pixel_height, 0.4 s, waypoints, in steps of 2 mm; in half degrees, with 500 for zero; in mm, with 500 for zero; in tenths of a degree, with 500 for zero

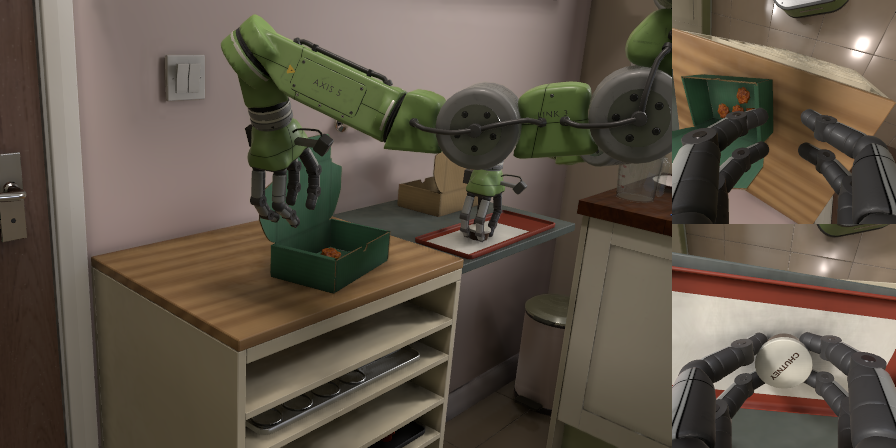R 345 457 1500, -4 100 3, -57 1 -82, 28, tips 19 -22 146, 18 22 146, -18 20 146, -18 -21 146. L -53 287 1021, 19 93 33, -48 38 -79, 29, tips 18 23 147, 18 -23 146, -18 -22 146, -18 23 146. Base. Camera 1327, 1 29 96, 100 -5 0

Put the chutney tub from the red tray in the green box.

R480212456500500500485t499505499i500492498m500492498r500508498 L291207520500500500501t500500500i500500500m500500500r500500500 B500500500
